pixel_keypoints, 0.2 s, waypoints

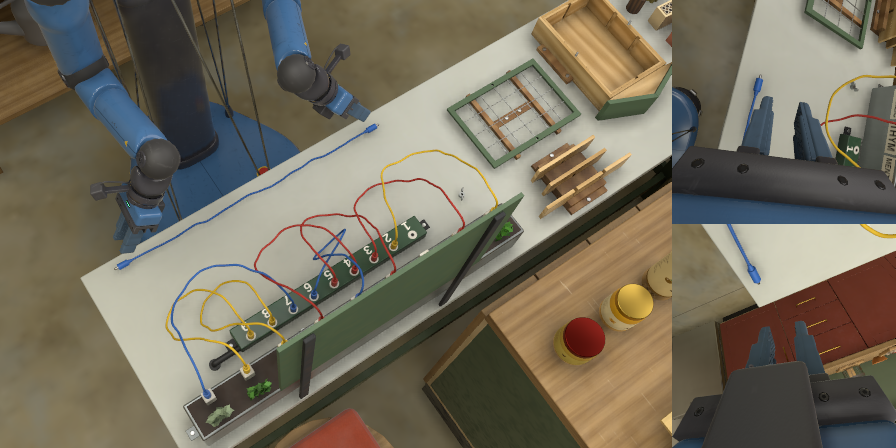R -421 34 1552, -44 68 59, 50 73 -48, 26. L 49 -248 1696, 56 20 80, 60 57 -57, 26. Base. Camera 1620, 6 -37 -93

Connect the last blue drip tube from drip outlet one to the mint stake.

R327466548293510535304535539 L489333532528351532516330527 B499500500
